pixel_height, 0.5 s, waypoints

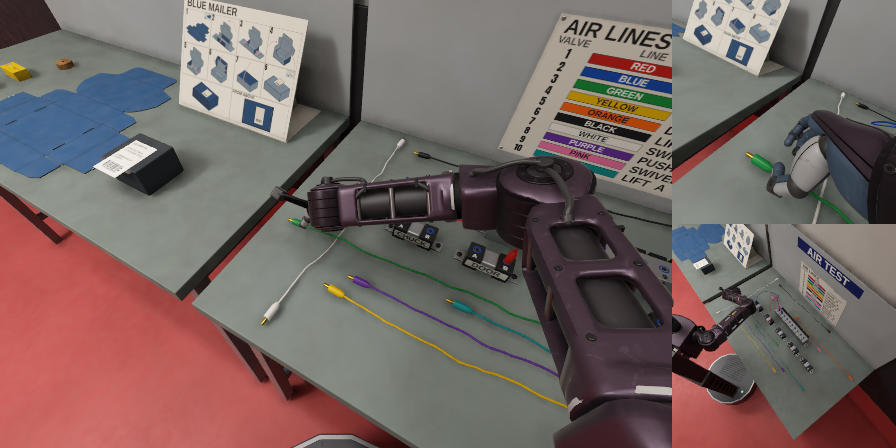R -60 495 440, -41 90 14, 33 0 94, 15, tips 14 20 90, 14 59 91, 5 37 62, -8 34 55, -18 33 50. Base. Head 0 50. Camera 534, 0 77 64, 100 0 0

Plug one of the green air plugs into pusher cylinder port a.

R300224000500500500501t499499500i500500500m499500500r500500500l500500500 B500500500 E501500
